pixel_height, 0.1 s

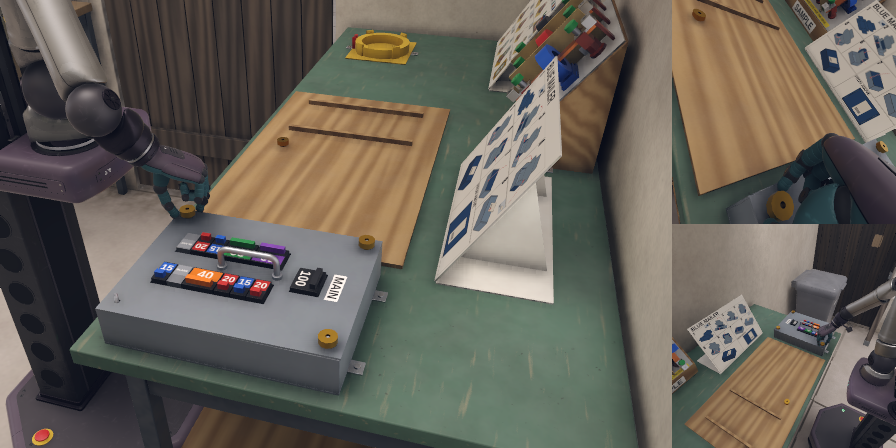R -251 584 901, 0 100 0, 91 0 41, 17, tips 16 25 124, 16 68 125, 7 45 70, -10 42 62, -21 41 56. Base. Camera 672, 0 56 83, 100 -1 0

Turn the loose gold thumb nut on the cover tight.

R186207088500500500494t485505500i514495500m500500500r500500500l500500500 B500500500
